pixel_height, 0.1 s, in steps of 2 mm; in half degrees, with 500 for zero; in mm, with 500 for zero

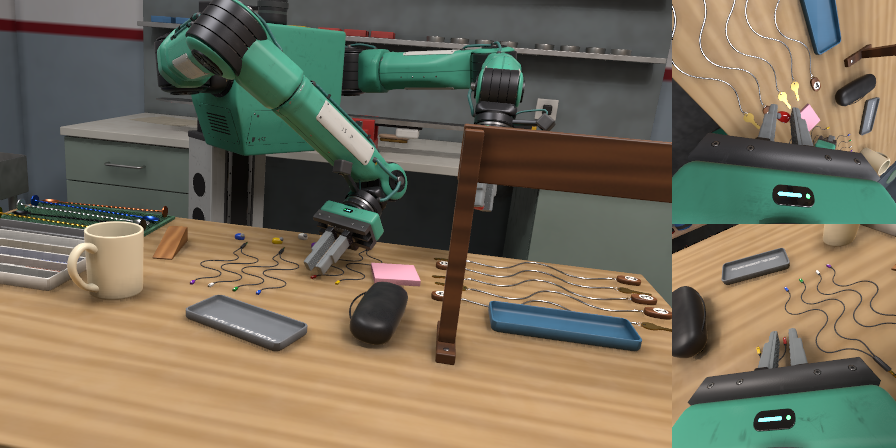R -7 337 937, -51 55 -66, -79 -1 61, 15. L 271 230 1011, -12 91 -41, -69 -37 -62, 20. Camera 1210, 2 27 96, 100 -7 0

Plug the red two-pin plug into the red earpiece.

R317265434500499500500 L481201490500500500480
